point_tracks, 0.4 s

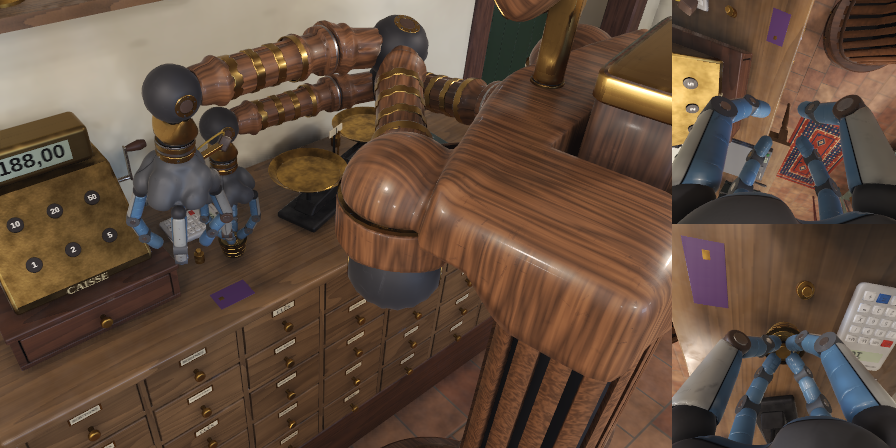R -245 20 1432, -1 78 62, -3 -62 78, 18, tips 0 -19 178, 18 -1 178, 0 18 178, -20 0 178. L -266 24 1042, -13 74 67, 97 -4 23, 59, tips 0 40 179, 39 0 179, 0 -39 179, -39 0 178. Base. Camera 973, 2 -78 -62
0: (226.0, 189.8, 1.358)
1: (230.2, 236.5, 1.418)
2: (231.8, 226.4, 1.447)
3: (0.000, -0.019, 0.178)
4: (0.018, -0.001, 0.178)
5: (0.000, 0.018, 0.178)
6: (-0.020, 0.000, 0.178)
10: (176.8, 182.5, 0.962)
11: (203.6, 236.0, 1.051)
12: (156.2, 238.1, 1.033)
13: (0.000, 0.040, 0.179)
14: (0.039, 0.000, 0.179)
15: (0.000, -0.039, 0.179)
16: (-0.039, 0.000, 0.178)
base: (0.000, 0.000, 0.000)

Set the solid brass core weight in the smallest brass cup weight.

0: (226.2, 190.0, 1.358)
1: (230.2, 237.2, 1.416)
2: (232.0, 225.9, 1.449)
3: (0.000, -0.021, 0.178)
4: (0.020, -0.001, 0.178)
5: (0.000, 0.020, 0.178)
6: (-0.022, 0.000, 0.178)
10: (177.0, 182.4, 0.962)
11: (203.7, 235.9, 1.051)
12: (156.4, 238.1, 1.033)
16: (-0.038, 0.000, 0.178)
